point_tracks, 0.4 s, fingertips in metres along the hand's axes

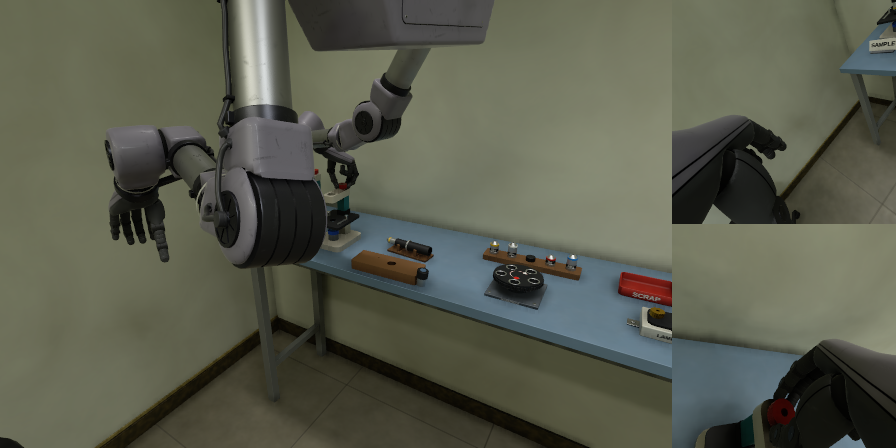R 20 -132 1317, 5 92 38, 96 -15 25, 21, tips 10 28 124, 22 64 125, 5 66 125, -12 43 56, -28 40 51. L -340 40 758, 5 92 39, 60 28 -75, 96, tips 15 12 123, 26 -105 124, 5 -106 125, -16 -106 122, -40 -102 103. Base. Camera 561, -4 -93 -37
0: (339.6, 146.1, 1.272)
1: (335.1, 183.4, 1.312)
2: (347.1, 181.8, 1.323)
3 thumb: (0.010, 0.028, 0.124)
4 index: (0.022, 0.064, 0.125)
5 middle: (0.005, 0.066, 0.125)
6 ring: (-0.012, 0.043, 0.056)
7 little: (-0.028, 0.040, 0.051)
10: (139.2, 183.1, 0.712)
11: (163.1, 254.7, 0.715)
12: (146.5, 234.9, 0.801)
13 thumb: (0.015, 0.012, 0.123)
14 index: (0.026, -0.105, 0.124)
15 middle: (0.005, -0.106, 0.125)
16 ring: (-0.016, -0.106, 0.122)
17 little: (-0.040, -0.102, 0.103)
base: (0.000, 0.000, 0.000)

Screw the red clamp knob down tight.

0: (339.9, 145.7, 1.271)
1: (335.6, 183.5, 1.306)
2: (347.2, 181.0, 1.326)
3 thumb: (0.010, 0.026, 0.124)
6 ring: (-0.012, 0.042, 0.057)
7 little: (-0.027, 0.040, 0.051)
10: (139.3, 183.2, 0.711)
11: (163.2, 254.8, 0.714)
12: (146.5, 235.1, 0.801)
